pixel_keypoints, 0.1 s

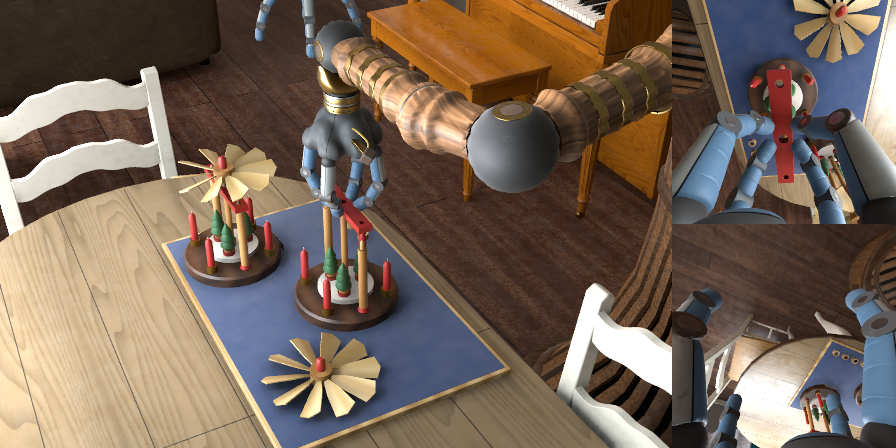R -60 -431 1969, 3 83 56, 7 56 -83, 195, tips 0 -110 179, 109 0 179, 0 109 179, -109 0 179. L 14 -41 1530, 2 83 56, -40 52 -76, 31, tips 0 25 178, 26 -5 177, 3 -25 177, -25 3 177. Camera 1055, -3 -83 -56

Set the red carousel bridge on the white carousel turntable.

R470138500470185500475239500 L506379504503477507510463500t502489494i486514493m488511494r511488494
